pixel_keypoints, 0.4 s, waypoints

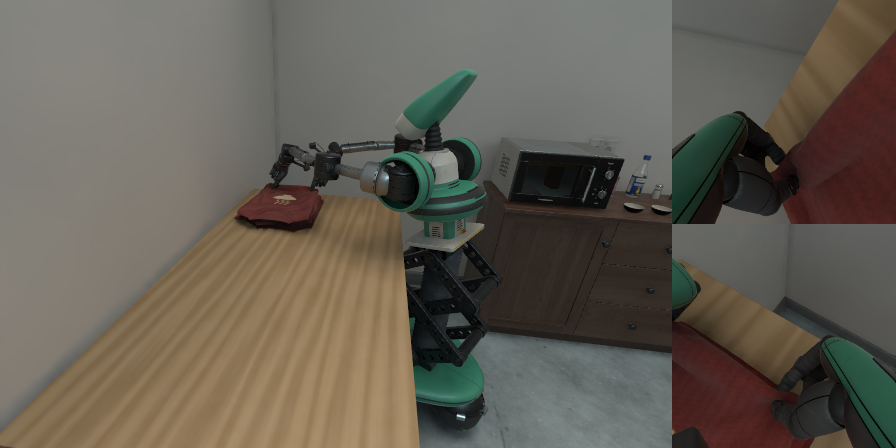R -115 -166 1702, -45 89 1, -11 -7 99, 0, tips 14 39 123, 16 57 124, 7 45 63, -10 43 56, -22 42 51. L -296 -178 1712, -55 81 17, 0 21 -98, 0, tips 16 -39 123, 16 -58 125, 7 -45 63, -10 -43 56, -22 -42 51. Base. Camera 1434, 4 -91 -42

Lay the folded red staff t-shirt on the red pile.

R486411503475445501475445509t501487501i499509501m500498508r500498506l501497508 L451410501437442501439440508t498512501i499492500m499501510r500502509l501503508 B500500500
